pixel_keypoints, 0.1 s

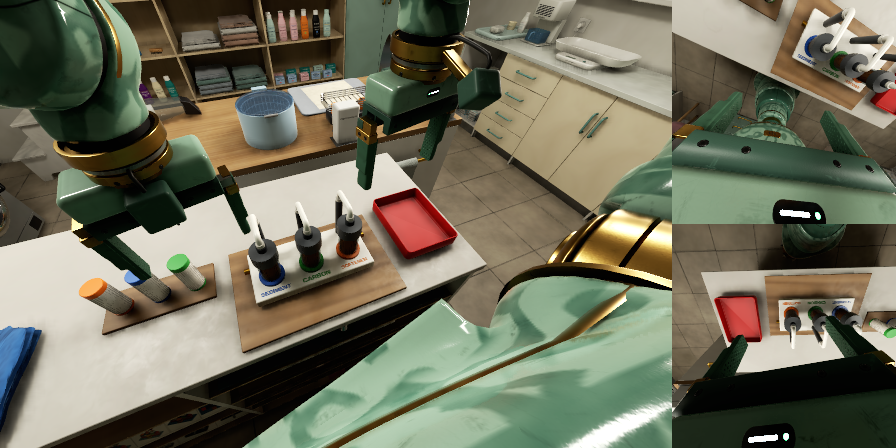R 89 -86 357, 0 64 77, -84 42 -35, 110. L -173 25 306, 0 64 77, 83 -42 35, 110. Base. Head -33 50. Camera 582, 0 -64 -77

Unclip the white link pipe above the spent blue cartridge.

R583270497594388498526434498 L299408495410495497300567496 B498464448
